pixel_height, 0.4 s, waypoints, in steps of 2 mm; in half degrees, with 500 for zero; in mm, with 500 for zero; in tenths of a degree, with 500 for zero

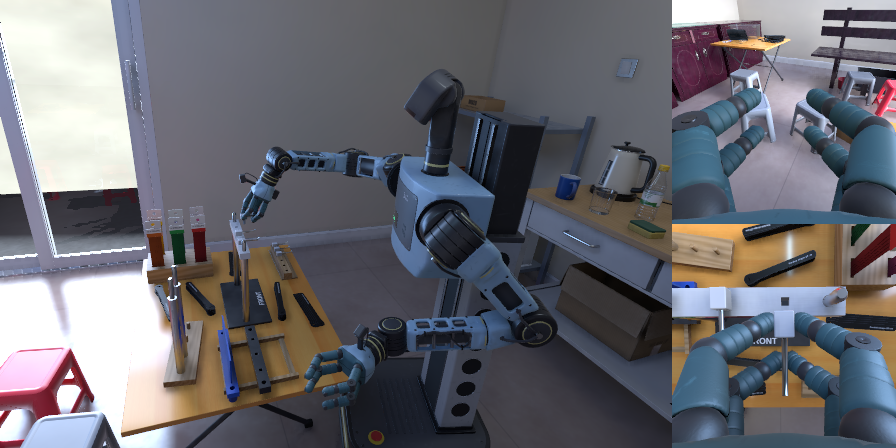R -259 544 1249, -44 88 -16, -35 0 94, 11, tips 19 -13 130, 19 14 130, -19 6 128, -19 -6 128. L 7 616 592, -73 7 -68, -68 0 73, 35, tips 19 26 131, 19 -26 131, -19 -26 131, -19 26 131. Base. Camera 1303, 3 40 91, 100 -6 0

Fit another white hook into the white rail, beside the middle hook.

R240218377502501499489t500512495i500482492m500490495r500510495 L318388343500500500499i500500500m500500500r500500500 B500500500
